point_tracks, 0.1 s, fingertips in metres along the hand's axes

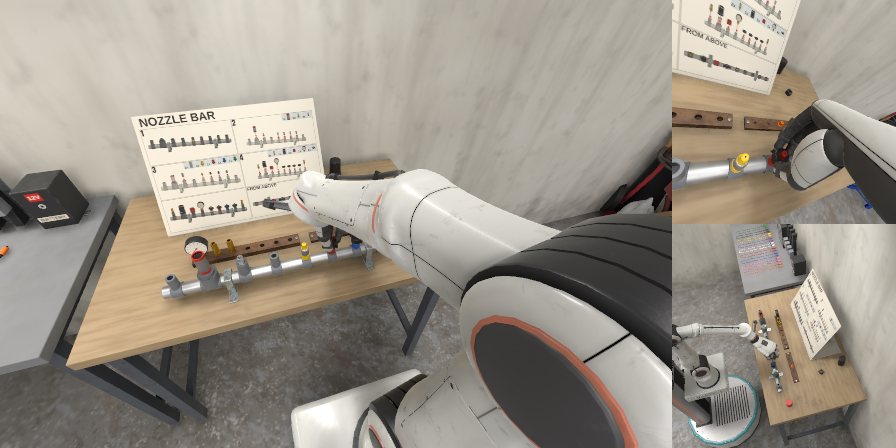R -15 46 771, -1 72 70, 31 -66 69, 19, tips 18 45 176, 33 85 178, 7 85 178, -15 61 80, -31 59 73. Base. Camera 681, 0 -72 -70
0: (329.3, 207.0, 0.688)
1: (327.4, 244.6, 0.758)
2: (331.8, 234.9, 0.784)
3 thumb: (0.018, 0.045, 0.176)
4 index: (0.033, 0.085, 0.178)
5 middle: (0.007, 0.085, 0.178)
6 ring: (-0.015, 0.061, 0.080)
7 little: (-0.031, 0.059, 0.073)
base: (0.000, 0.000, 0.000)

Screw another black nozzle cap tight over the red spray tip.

0: (328.4, 207.2, 0.691)
1: (326.4, 242.1, 0.767)
2: (331.9, 237.3, 0.781)
3 thumb: (0.027, 0.090, 0.156)
4 index: (0.030, 0.064, 0.170)
5 middle: (0.007, 0.063, 0.168)
6 ring: (-0.015, 0.061, 0.079)
